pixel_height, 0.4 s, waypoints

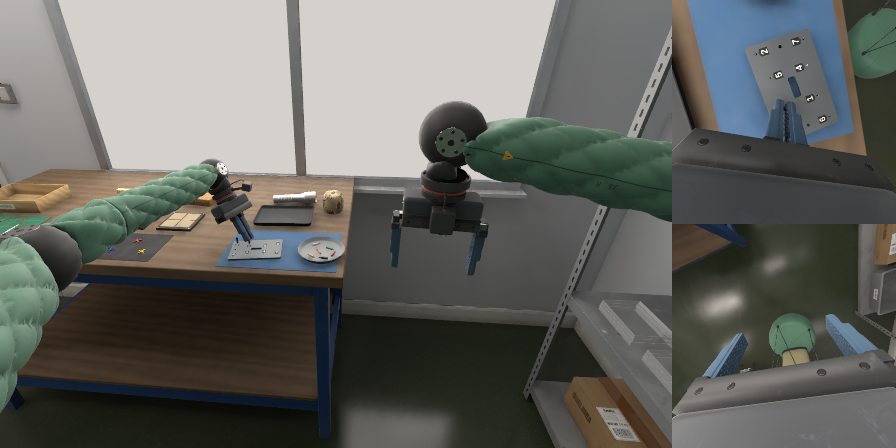R 158 321 462, 0 100 0, 98 0 -19, 110. L -266 519 884, 44 87 -24, -47 -1 -88, 4. Camera 551, 0 47 88, 100 0 0

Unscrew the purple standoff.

R431261231 L247235033501411500496
